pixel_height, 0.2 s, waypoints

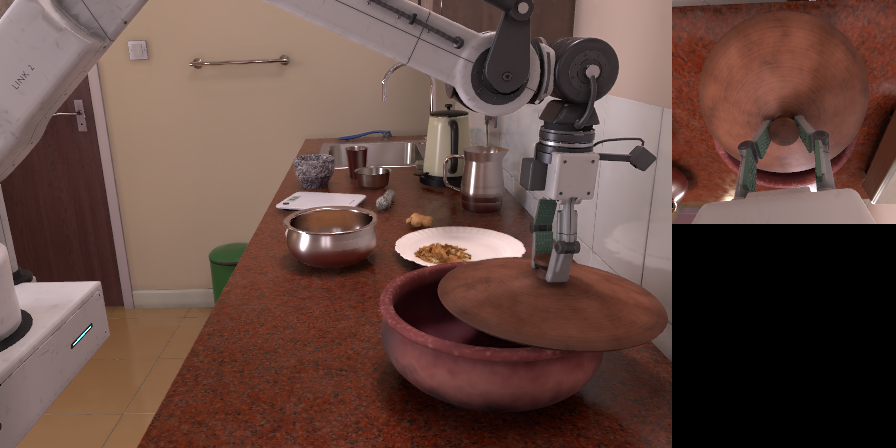R 268 295 725, -5 100 0, 9 1 -100, 33. Base. Camera 452, -1 30 95, 100 4 0

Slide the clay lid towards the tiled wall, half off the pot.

R550266157500500499525 B500500500
